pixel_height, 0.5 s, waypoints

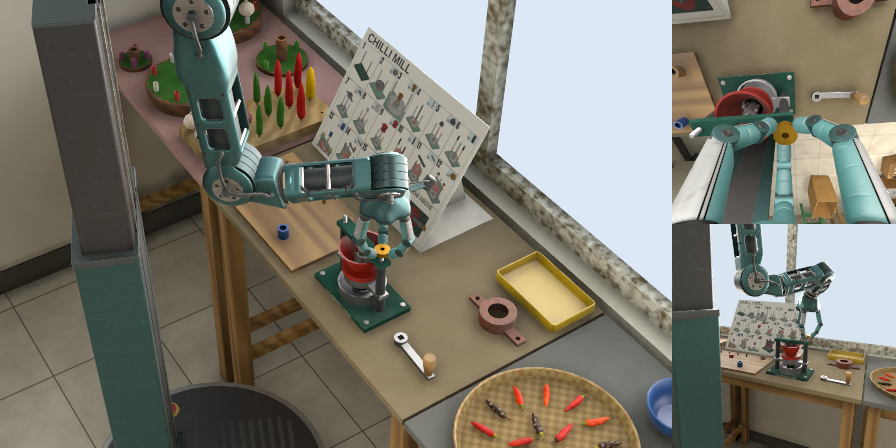R 87 1413 1458, 0 100 -1, -3 -1 -100, 24, tips 0 -18 153, 18 10 152, -19 11 152. Base. Camera 1590, 0 68 73, 100 0 0

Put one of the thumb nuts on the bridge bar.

R382250167501499501485t500506498i493497497m508495496 B500500500
